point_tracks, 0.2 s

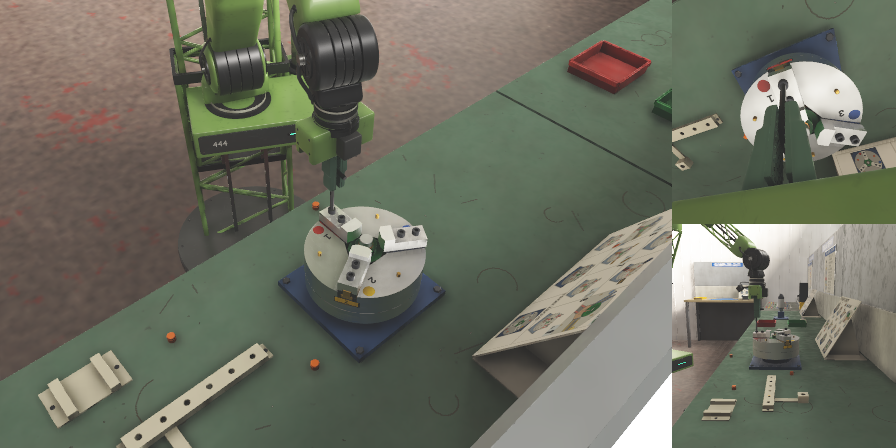R -3 -58 958, -2 70 72, 81 -41 42, 5. Base. Camera 838, 2 -70 -72
0: (334.3, 126.5, 0.871)
1: (326.4, 190.0, 0.952)
2: (339.2, 184.0, 0.963)
base: (0.000, 0.000, 0.000)

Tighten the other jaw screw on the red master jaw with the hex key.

0: (334.6, 123.6, 0.868)
1: (328.5, 187.2, 0.949)
2: (337.8, 181.8, 0.958)
